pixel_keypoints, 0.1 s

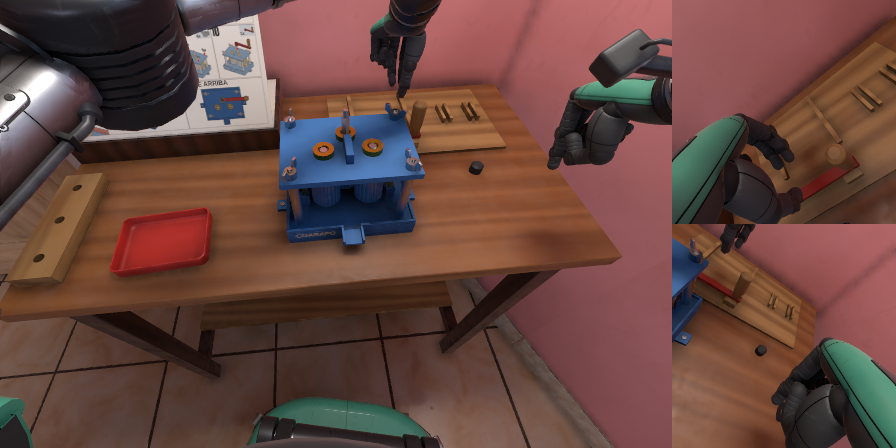R 291 -81 390, 1 58 81, 7 -81 58, 0, tips 21 44 80, 18 48 125, 6 43 75, -10 40 66, -22 39 59. L 115 -254 540, 2 63 78, 6 78 -63, 28, tips 15 -26 124, 23 -69 125, 6 -69 125, -10 -40 65, -21 -39 59. Base. Head 6 46. Camera 1266, -2 -58 -81

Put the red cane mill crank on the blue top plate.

R791268498722414498717398498t500500500i500499500m500500500r500500500l500500500 L571224598564336581558314583t499503501i500499501m500498501r500501501l500500501 B500500500
